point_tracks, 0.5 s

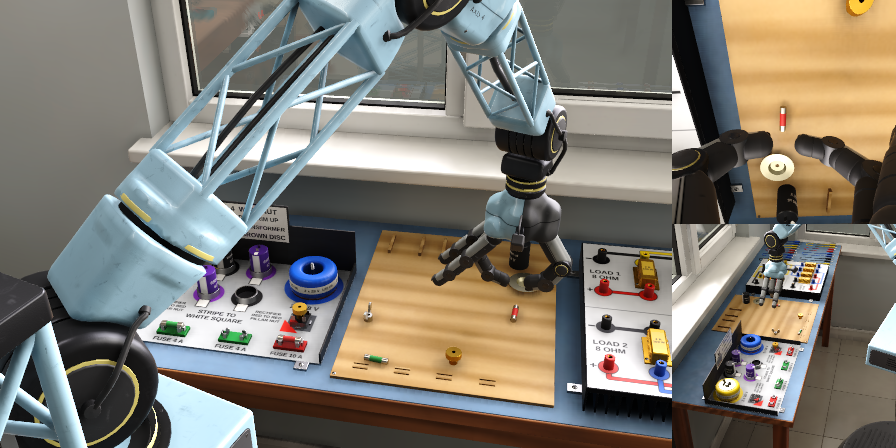R 294 99 1301, 4 86 52, -94 -14 30, 21, tips 0 -24 158, 30 121 160, 0 21 160, -30 124 158. Base. Camera 841, -4 -85 -52
0: (521.2, 220.6, 1.240)
1: (528.2, 285.8, 1.295)
2: (502.5, 281.7, 1.308)
3: (0.000, -0.024, 0.158)
4: (0.030, 0.121, 0.160)
5: (0.000, 0.021, 0.160)
6: (-0.030, 0.124, 0.158)
base: (0.000, 0.000, 0.000)

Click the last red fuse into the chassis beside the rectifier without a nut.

0: (518.1, 252.8, 1.270)
1: (525.1, 315.2, 1.326)
2: (500.2, 310.9, 1.339)
3: (0.000, -0.023, 0.157)
4: (0.030, 0.124, 0.157)
6: (-0.030, 0.124, 0.157)
